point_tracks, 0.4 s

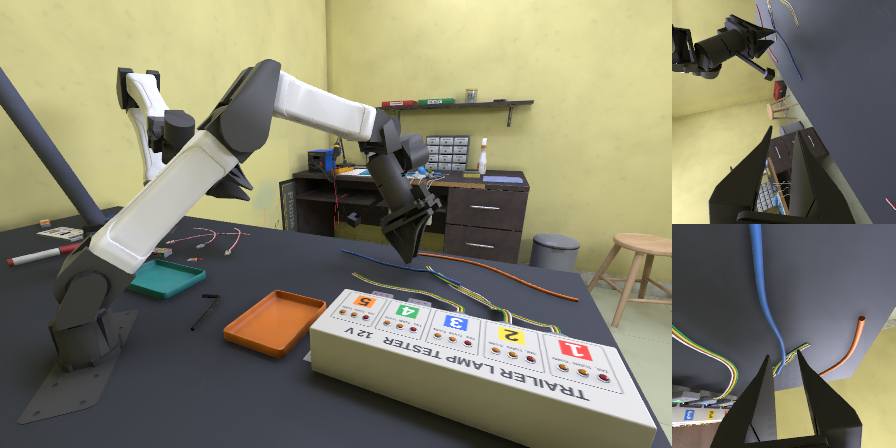R 144 62 628, 48 87 -3, 53 -27 80, 28. L -196 -68 694, 92 36 13, -37 78 51, 25. Camera 279, -2 -96 -30
0: (378.4, 201.2, 0.632)
1: (403.6, 258.6, 0.609)
2: (412.1, 250.1, 0.648)
10: (190.8, 170.9, 0.678)
11: (242.7, 200.1, 0.705)
12: (247.5, 183.0, 0.682)

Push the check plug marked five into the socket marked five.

0: (381.1, 209.8, 0.632)
1: (406.4, 267.5, 0.609)
2: (414.8, 258.5, 0.648)
10: (190.9, 170.8, 0.678)
11: (242.7, 200.1, 0.705)
12: (247.5, 183.0, 0.682)
